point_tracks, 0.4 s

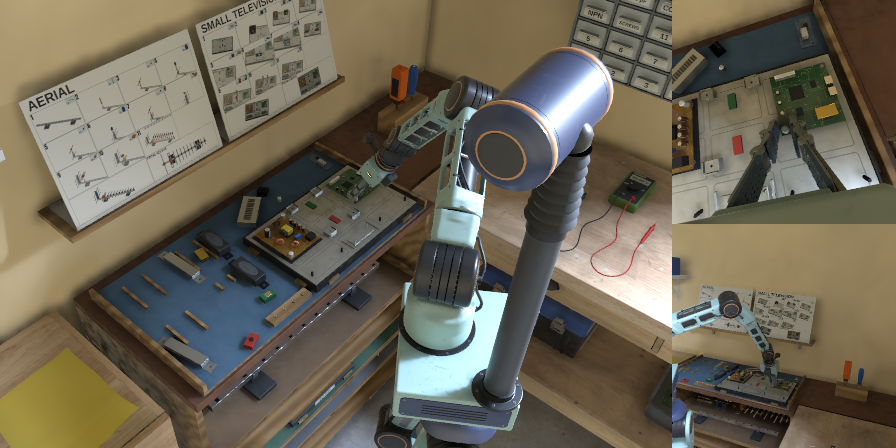R 58 -90 1912, -39 41 82, 66 -50 56, 20. Base. Camera 1299, 1 -74 -68
0: (374.2, 171.2, 1.813)
1: (351.1, 194.7, 1.900)
2: (360.1, 188.0, 1.923)
base: (0.000, 0.000, 0.000)

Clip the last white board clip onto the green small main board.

0: (374.7, 164.1, 1.797)
1: (351.3, 188.1, 1.884)
2: (360.4, 181.4, 1.907)
